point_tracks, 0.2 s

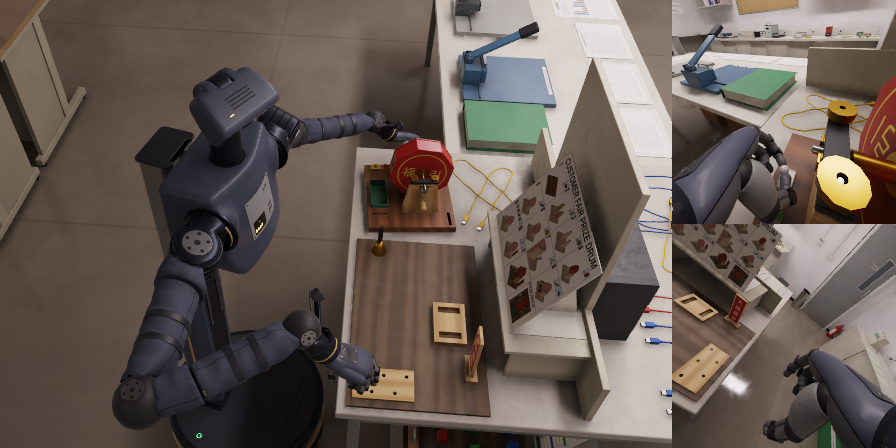R 37 326 1361, -2 69 73, 100 7 -3, 46, tips 15 5 125, 15 88 125, 6 44 74, -10 40 66, -21 39 59. L 277 -212 2241, 34 88 33, -76 46 -46, 3, tips 17 -31 106, 19 -56 108, 7 -44 65, -10 -43 57, -22 -42 52. Base. Camera 1535, 2 -69 -73
0: (355.2, 347.5, 1.274)
1: (336.9, 377.7, 1.362)
2: (368.3, 380.1, 1.360)
3: (0.015, 0.005, 0.125)
4: (0.015, 0.088, 0.125)
5: (0.006, 0.044, 0.074)
6: (-0.010, 0.040, 0.066)
7: (-0.021, 0.039, 0.059)
10: (405.1, 128.9, 2.201)
11: (413.2, 162.7, 2.236)
12: (418.0, 159.9, 2.246)
13: (0.017, -0.031, 0.106)
14: (0.019, -0.056, 0.108)
15: (0.007, -0.044, 0.065)
16: (-0.010, -0.043, 0.057)
17: (-0.022, -0.042, 0.052)
base: (0.000, 0.000, 0.000)

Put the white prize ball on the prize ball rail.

0: (354.9, 347.6, 1.274)
1: (336.5, 377.8, 1.362)
2: (368.1, 380.2, 1.360)
10: (405.2, 129.9, 2.202)
11: (413.7, 163.5, 2.238)
12: (417.8, 161.0, 2.247)
13: (0.017, -0.033, 0.105)
14: (0.020, -0.051, 0.105)
16: (-0.011, -0.042, 0.058)
17: (-0.021, -0.041, 0.053)
